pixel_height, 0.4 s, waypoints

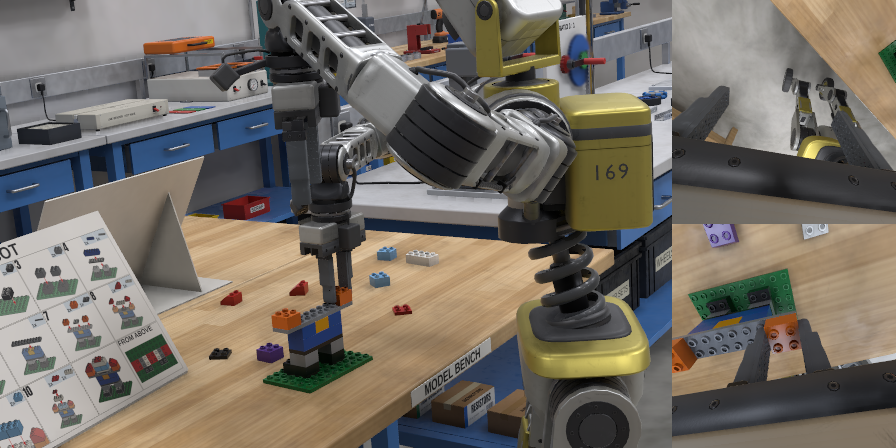R -41 515 1720, 0 100 0, 62 0 78, 30. L -55 248 1278, 0 100 0, 9 0 100, 110. Base. Camera 628, -2 23 97, 100 8 0

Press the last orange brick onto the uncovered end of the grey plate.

R337291113500500500524 L305183380500500500500 B500500500
